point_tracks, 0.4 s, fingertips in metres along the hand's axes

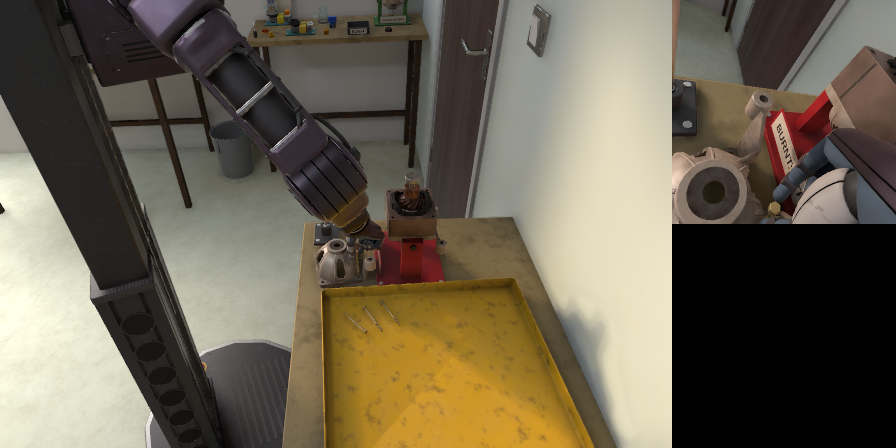R 47 61 1041, -14 78 62, 70 -36 62, 7, tips 13 25 105, 13 54 106, 5 36 62, -8 34 56, -18 33 50. Base. Camera 767, -4 -78 -62
0: (366.5, 207.1, 0.968)
1: (352.3, 253.3, 1.033)
2: (360.7, 248.3, 1.050)
3 thumb: (0.013, 0.025, 0.105)
4 index: (0.013, 0.054, 0.106)
5 middle: (0.005, 0.036, 0.062)
6 ring: (-0.008, 0.034, 0.056)
7 little: (-0.018, 0.033, 0.050)
base: (0.000, 0.000, 0.000)

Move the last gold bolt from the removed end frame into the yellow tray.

0: (366.2, 207.5, 0.968)
1: (353.2, 253.1, 1.035)
2: (359.3, 249.5, 1.047)
3 thumb: (0.013, 0.031, 0.105)
4 index: (0.013, 0.048, 0.106)
5 middle: (0.005, 0.037, 0.062)
6 ring: (-0.009, 0.034, 0.056)
7 little: (-0.018, 0.033, 0.049)
